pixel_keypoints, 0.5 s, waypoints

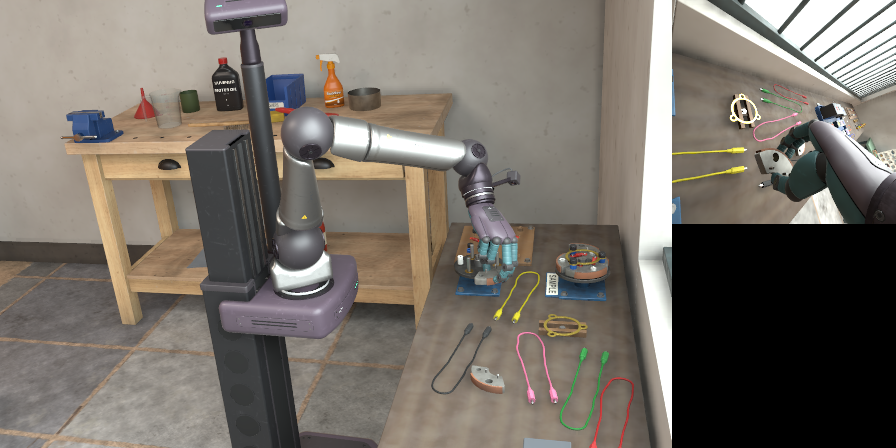R 316 96 1519, -9 95 30, 44 31 -84, 28, tips 14 26 124, 23 69 125, 6 69 125, -10 43 56, -22 42 51. Base. Camera 829, -10 -91 -39

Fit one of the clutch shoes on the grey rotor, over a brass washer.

R655460573643532575645542583t501517495i499492498m500490497r500499500l501499501 B500500500
